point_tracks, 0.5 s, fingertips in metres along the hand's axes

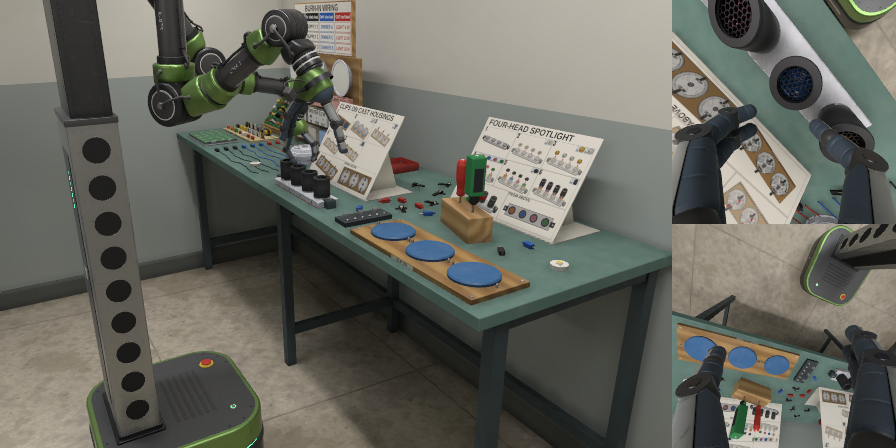R -48 -182 1246, -1 88 47, -83 -27 48, 126, tips 0 -75 146, 12 74 147, -12 74 147. L -114 -228 2031, 24 94 25, -91 12 39, 58, tips 0 37 146, 12 -38 146, -12 -38 146. Base. Camera 1380, -2 -94 -34
0: (312.5, 82.9, 1.189)
1: (341.2, 145.4, 1.210)
2: (285.9, 131.8, 1.281)
3 thumb: (0.000, -0.075, 0.146)
4 index: (0.012, 0.074, 0.147)
5 middle: (-0.012, 0.074, 0.147)
10: (293.8, 124.4, 2.001)
11: (292.8, 159.8, 2.046)
12: (312.4, 156.1, 2.016)
13 thumb: (0.000, 0.037, 0.146)
14 index: (0.012, -0.038, 0.146)
15 middle: (-0.012, -0.038, 0.146)
base: (0.000, 0.000, 0.000)

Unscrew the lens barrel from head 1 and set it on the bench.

0: (312.5, 82.1, 1.193)
1: (341.1, 144.4, 1.213)
2: (286.0, 131.1, 1.284)
10: (285.7, 123.3, 2.044)
11: (284.2, 157.2, 2.098)
12: (297.1, 156.9, 2.037)
13 thumb: (0.000, 0.040, 0.145)
14 index: (0.012, -0.037, 0.147)
15 middle: (-0.012, -0.037, 0.147)
base: (0.001, 0.001, 0.001)
